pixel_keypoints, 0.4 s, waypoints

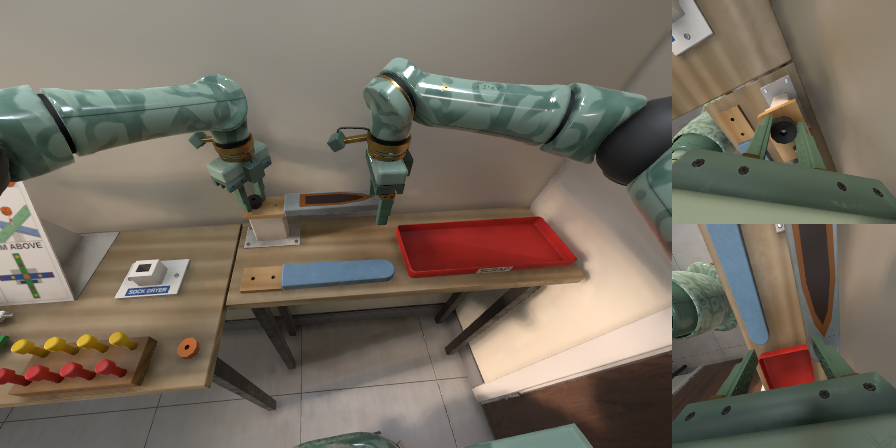R 85 -41 509, 0 67 75, -8 -74 66, 76. L -184 -52 558, 0 66 75, 55 -63 55, 32. Base. Camera 1292, 0 -66 -75

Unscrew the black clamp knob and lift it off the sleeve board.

R549391501 L402394502430452506406476497 B500500500
